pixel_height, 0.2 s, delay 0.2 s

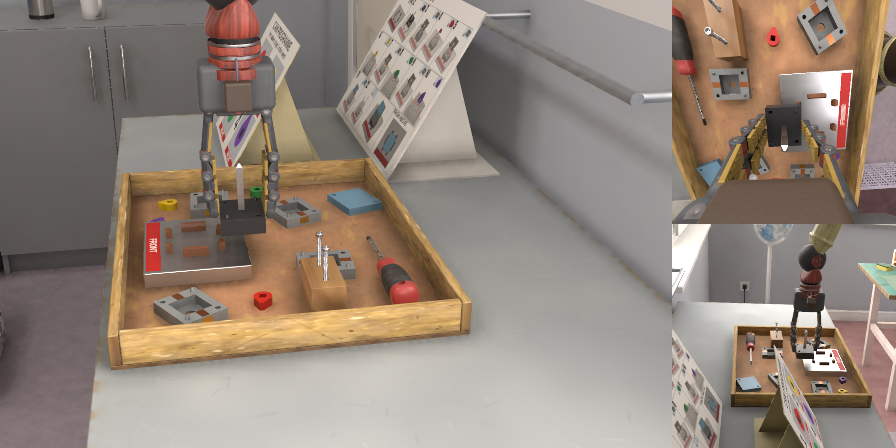R -121 412 1037, 0 100 0, -99 0 -17, 55. Base. Camera 494, 0 40 92, 100 0 0

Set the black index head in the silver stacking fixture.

R193202082500498500492 B500500500
